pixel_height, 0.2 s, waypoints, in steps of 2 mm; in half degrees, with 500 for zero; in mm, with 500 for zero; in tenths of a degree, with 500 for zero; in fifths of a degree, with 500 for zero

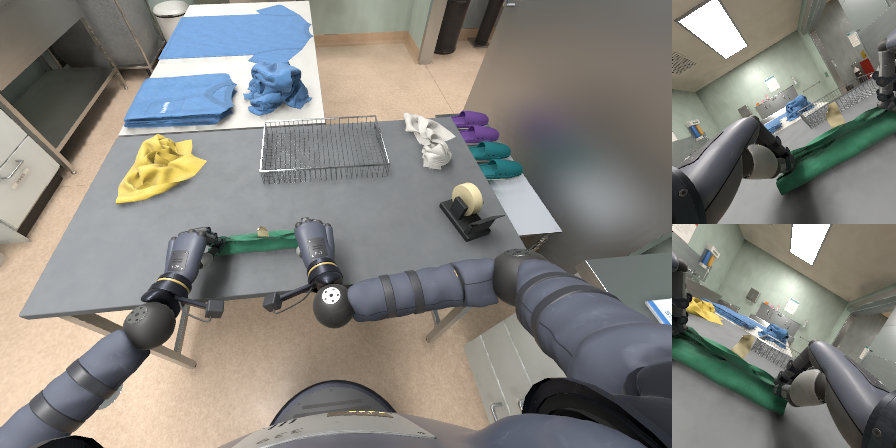R -83 550 363, -28 74 62, -11 -66 74, 0, tips 14 38 125, 21 48 125, 4 49 125, -13 47 122, -27 49 109. L -266 549 341, 14 74 66, 4 66 -75, 0, tips 15 -40 126, 21 -48 125, 4 -50 126, -12 -47 122, -28 -49 110. Base. Head -6 54. Camera 1438, 0 81 58, 100 0 0

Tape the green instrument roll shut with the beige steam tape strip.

R299237442504500500500t501515495i499494497m500498499l499500500 L218244443504500500500t502484495i499506497m501505498r500499500l500500500 B500500500 E499500
